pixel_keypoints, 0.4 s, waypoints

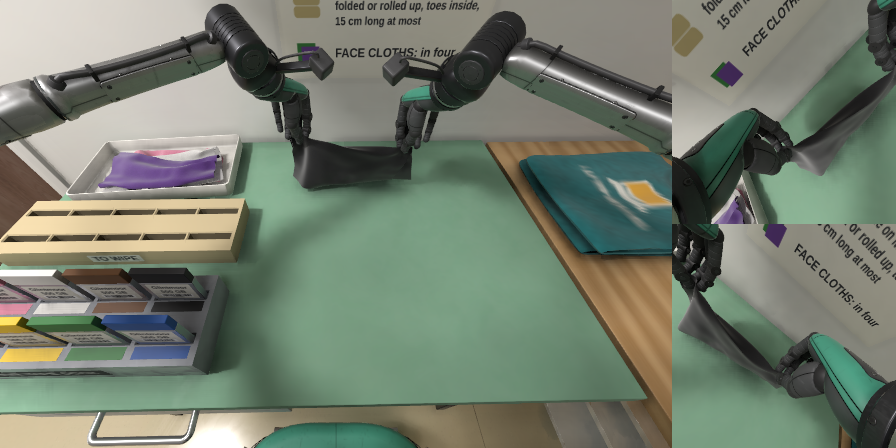R 134 -153 522, -6 64 77, -15 -77 63, 0, tips 15 44 123, 20 57 126, 3 56 125, -12 50 122, -28 52 109. L -72 -174 539, 4 64 77, -26 75 -61, 0, tips 15 -43 122, 23 -56 125, 4 -54 124, -13 -51 122, -28 -53 110. Base. Head 0 38. Camera 1217, 0 -64 -77

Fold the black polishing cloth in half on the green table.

R587311501570407500567397501t504524488i500482493m501492496r500500500l500500500 L454299501463394501466386501t503477488i497515494m501506497r500500500l500499500 B500500500
